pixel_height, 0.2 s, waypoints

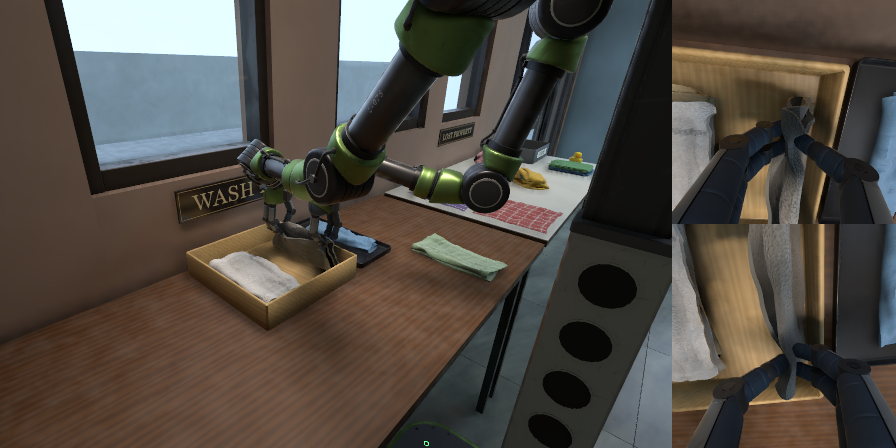R -19 446 885, -1 100 4, 66 -3 75, 2, tips 0 -2 144, 12 17 146, -12 17 145. L -151 462 990, -3 100 5, 66 -2 75, 4, tips 0 18 143, 12 -3 148, -12 -2 146. Base. Camera 546, 2 41 91, 100 -4 0

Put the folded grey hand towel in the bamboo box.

R318245092502500498499t500524483i500477490m500479491 L275230078502500498496t500476489i500524486m500520488 B500500500
